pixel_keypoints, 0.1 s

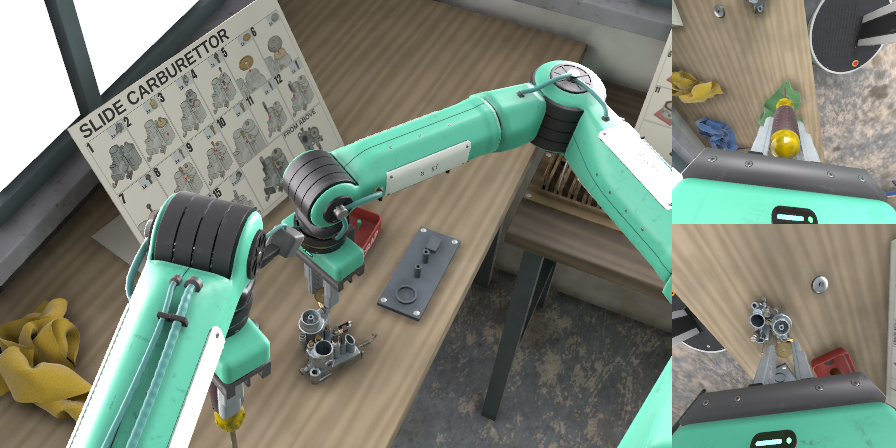R -17 92 1159, 1 65 76, -68 -55 48, 23. L -114 160 810, -6 70 71, 62 59 -52, 31. Base. Camera 1053, -1 -65 -76

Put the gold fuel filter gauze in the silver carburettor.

R471538496482632497464606495 L377631500387757510376736490 B500500500
